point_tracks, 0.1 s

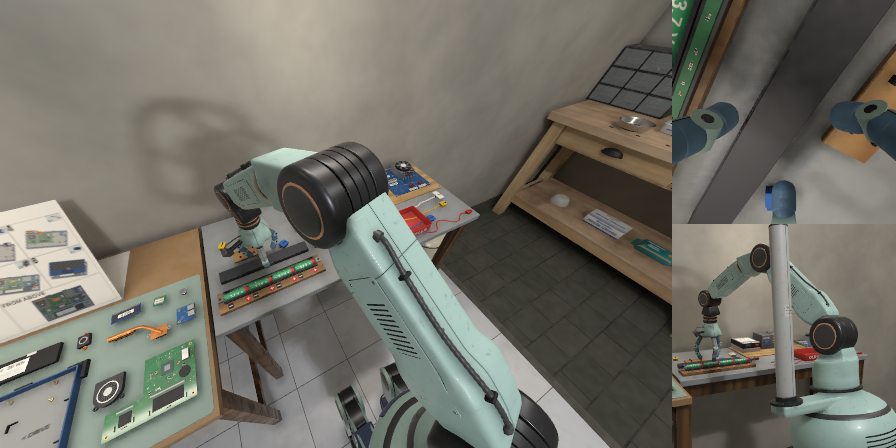R -231 96 712, 1 67 74, -46 -66 60, 67, tips 0 -41 146, 36 21 147, -36 21 146. Camera 625, 0 -68 -73
0: (251.7, 228.6, 0.624)
1: (266.0, 263.8, 0.686)
2: (258.9, 243.6, 0.738)
3: (0.000, -0.041, 0.146)
4: (0.036, 0.021, 0.147)
5: (-0.036, 0.021, 0.146)

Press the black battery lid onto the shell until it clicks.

0: (252.9, 231.4, 0.632)
1: (266.6, 265.1, 0.696)
2: (260.0, 246.5, 0.745)
3: (0.000, -0.038, 0.146)
4: (0.032, 0.019, 0.146)
5: (-0.033, 0.019, 0.146)
